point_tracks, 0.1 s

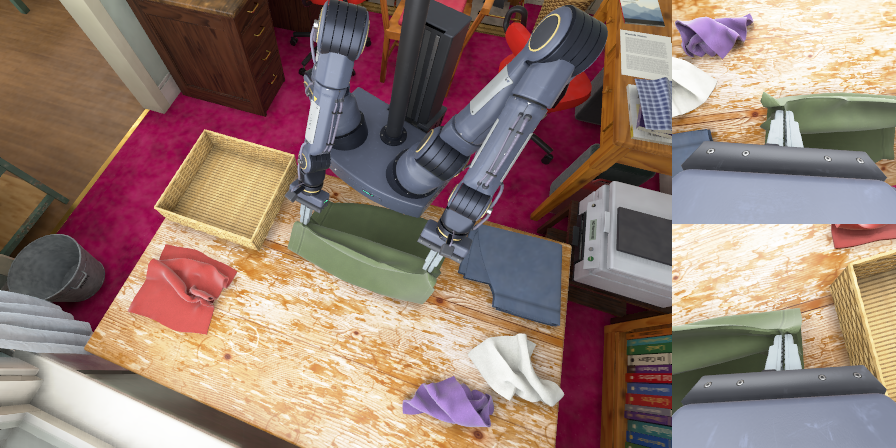R -96 -16 1022, -18 70 69, -86 -46 24, 3. L 241 108 850, -19 70 69, -85 -46 24, 2. Base. Camera 1837, -4 -41 -91
0: (309.0, 188.0, 0.940)
1: (307.1, 219.6, 1.020)
2: (301.1, 216.3, 1.025)
10: (447.8, 233.0, 0.767)
11: (424.2, 262.6, 0.852)
12: (432.2, 266.8, 0.847)
base: (0.000, 0.000, 0.000)

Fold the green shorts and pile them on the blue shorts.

0: (308.2, 188.6, 0.939)
1: (306.1, 220.0, 1.019)
2: (300.7, 217.1, 1.024)
10: (447.0, 233.8, 0.767)
11: (423.9, 263.5, 0.852)
12: (431.0, 267.3, 0.847)
base: (-0.001, 0.000, 0.001)
